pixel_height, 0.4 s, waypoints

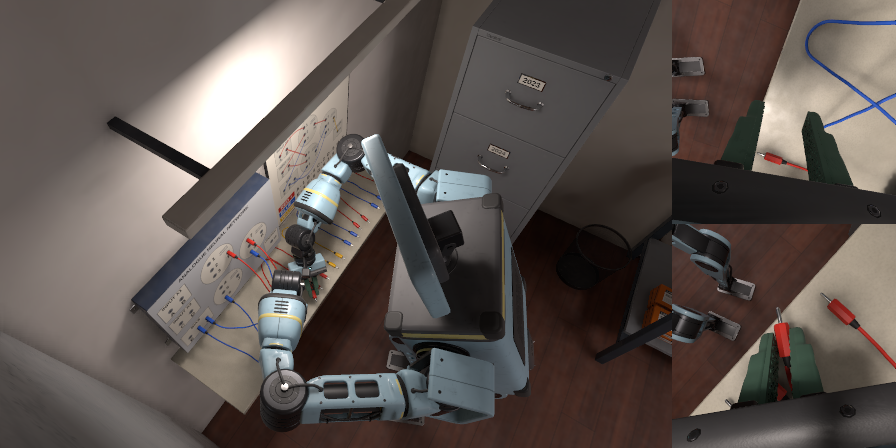R -62 1296 567, 18 86 -48, -93 -1 -36, 11. L -137 1216 427, -9 98 -19, -91 -1 41, 34. Base. Camera 1346, 1 84 54, 100 -1 0

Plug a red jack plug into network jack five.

R329274068492503497489 L294310083486498506500 B500500500
